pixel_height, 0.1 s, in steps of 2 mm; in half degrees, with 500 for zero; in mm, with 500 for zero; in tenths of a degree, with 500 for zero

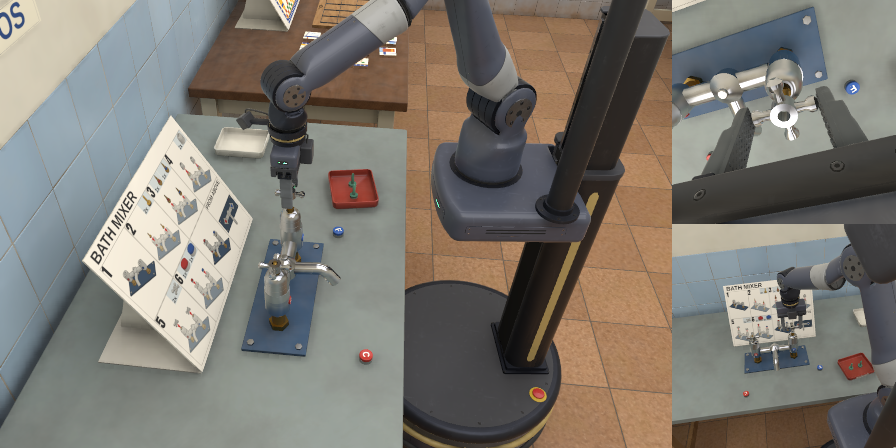R -73 714 901, 0 100 0, 10 0 100, 57. Base. Camera 1732, 1 66 75, 100 -2 0

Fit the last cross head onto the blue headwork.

R289193506500500500490 B500500500
